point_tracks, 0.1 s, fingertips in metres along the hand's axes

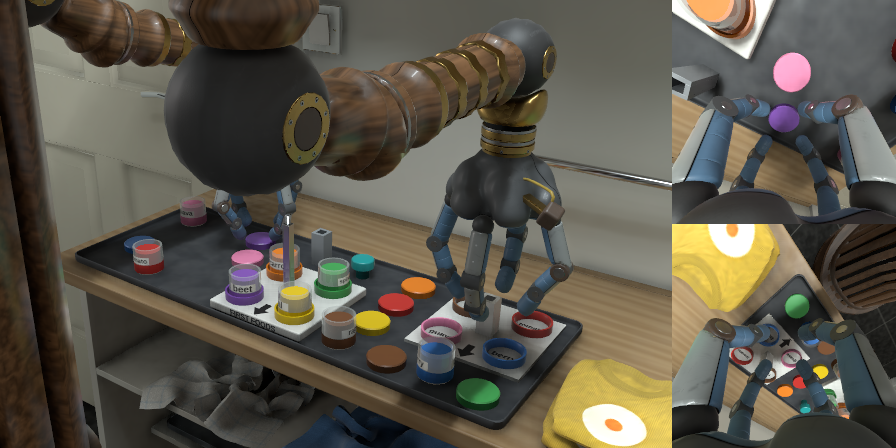R 189 83 950, -1 92 39, -86 -21 46, 62, tips 0 -41 179, 41 0 179, 0 41 179, -41 0 179. L -129 -1 1340, -1 92 39, -75 26 -62, 61, tips 0 40 179, 40 0 179, 0 -40 179, -41 0 179. Base. Camera 571, 1 -92 -39
0: (500.8, 198.7, 0.903)
1: (524.8, 300.1, 0.931)
2: (459.8, 283.4, 0.969)
3 thumb: (0.000, -0.041, 0.179)
4 index: (0.041, 0.000, 0.179)
5 middle: (0.000, 0.041, 0.179)
6 ring: (-0.041, 0.000, 0.179)
10: (256.8, 154.7, 1.293)
11: (239.4, 228.3, 1.315)
12: (277.9, 216.1, 1.365)
13 thumb: (0.000, 0.040, 0.179)
14 index: (0.040, 0.000, 0.179)
15 middle: (0.000, -0.040, 0.179)
16 ring: (-0.041, 0.000, 0.179)
base: (0.000, 0.000, 0.000)

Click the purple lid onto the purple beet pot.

0: (500.9, 198.8, 0.903)
1: (524.8, 300.2, 0.932)
2: (459.9, 283.4, 0.969)
10: (256.6, 163.5, 1.298)
11: (239.5, 236.8, 1.321)
12: (277.9, 224.2, 1.371)
13 thumb: (0.000, 0.041, 0.179)
14 index: (0.041, 0.000, 0.179)
